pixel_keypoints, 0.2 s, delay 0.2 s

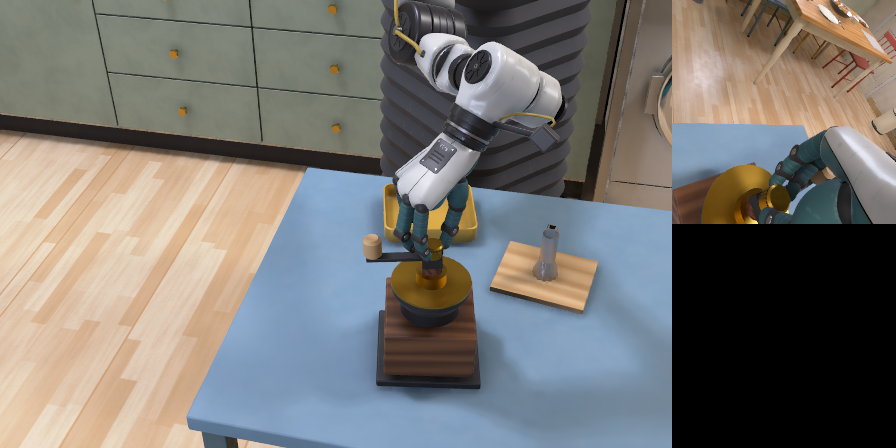R 123 24 1122, 2 79 61, -82 36 -44, 16, tips 19 31 124, 24 63 126, 5 60 125, -10 43 56, -22 42 51. Base. Camera 902, -3 -79 -61

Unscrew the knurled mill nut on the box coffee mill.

R598408500599520497590531501t492532485i497478491m500487494r500500500l501499501 B500500500
